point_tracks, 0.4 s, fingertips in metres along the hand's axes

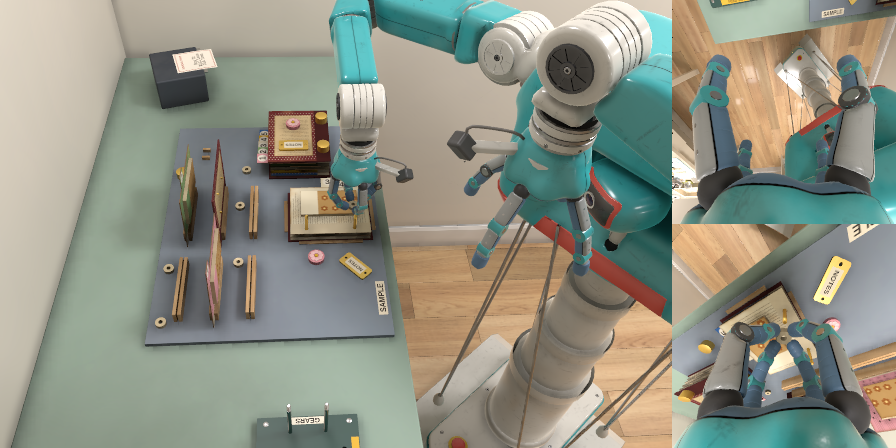R 31 -39 1084, -4 66 75, -95 21 -23, 16, tips 0 -15 123, 15 0 123, 0 14 123, -15 0 123. L 204 1 655, -3 66 75, -66 -58 48, 126, tips 0 73 123, 73 0 123, 0 -73 123, -73 0 123. Base. Camera 883, 3 -66 -75
0: (356.4, 151.1, 0.994)
1: (361.6, 199.2, 1.088)
2: (342.9, 203.3, 1.080)
3 thumb: (0.000, -0.015, 0.123)
4 index: (0.015, 0.000, 0.123)
5 middle: (0.000, 0.014, 0.123)
6 ring: (-0.015, 0.000, 0.123)
10: (556.8, 139.3, 0.564)
11: (471.1, 186.4, 0.690)
12: (580.2, 264.8, 0.620)
13 thumb: (0.000, 0.073, 0.123)
14 index: (0.073, 0.000, 0.123)
15 middle: (0.000, -0.073, 0.123)
16 ring: (-0.073, 0.000, 0.123)
base: (0.000, 0.000, 0.000)

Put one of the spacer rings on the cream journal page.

0: (357.9, 156.8, 1.000)
1: (362.3, 204.3, 1.093)
2: (345.1, 208.1, 1.086)
3 thumb: (0.000, -0.014, 0.122)
4 index: (0.014, 0.000, 0.122)
5 middle: (0.000, 0.013, 0.123)
6 ring: (-0.014, 0.000, 0.122)
10: (556.9, 139.4, 0.564)
11: (471.1, 186.5, 0.689)
12: (580.2, 264.9, 0.620)
